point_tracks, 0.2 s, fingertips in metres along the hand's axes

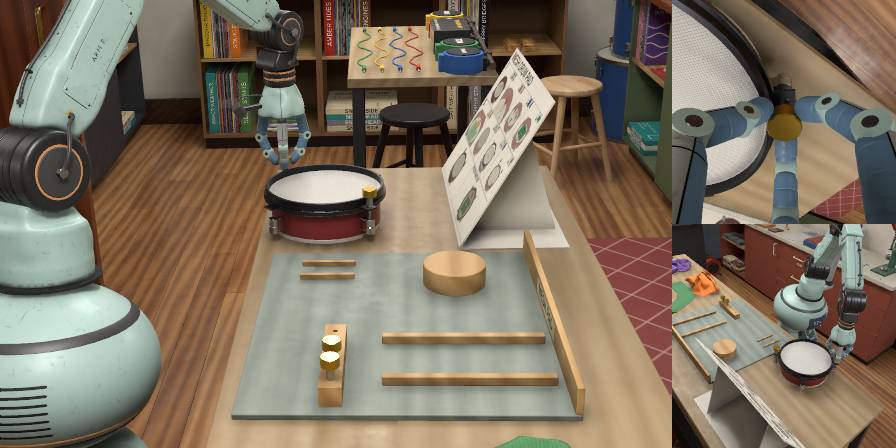R -100 -126 1860, 3 92 39, -5 -39 92, 20, tips 0 -17 146, 16 9 146, -16 11 146. Base. Camera 1538, -3 -92 -38
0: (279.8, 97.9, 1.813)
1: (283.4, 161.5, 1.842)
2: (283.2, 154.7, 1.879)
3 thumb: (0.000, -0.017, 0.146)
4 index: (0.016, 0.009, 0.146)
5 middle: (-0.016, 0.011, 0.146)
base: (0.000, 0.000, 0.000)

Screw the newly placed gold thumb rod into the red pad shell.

0: (279.9, 97.5, 1.812)
1: (280.6, 159.8, 1.849)
2: (286.6, 155.6, 1.870)
3 thumb: (0.000, -0.007, 0.141)
4 index: (0.002, 0.002, 0.139)
5 middle: (-0.004, 0.001, 0.139)
